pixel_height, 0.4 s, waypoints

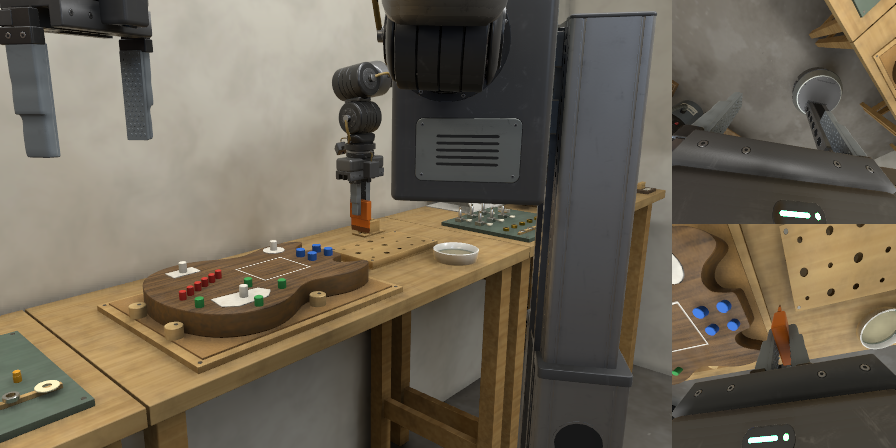R 53 293 1324, 0 100 -1, 72 1 70, 15. L -186 38 460, 0 100 0, 23 0 97, 110. Base. Camera 443, 0 24 97, 100 1 0

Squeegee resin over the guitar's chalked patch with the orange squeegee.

R320215150500500500492 L094132403500500500500 B500500500
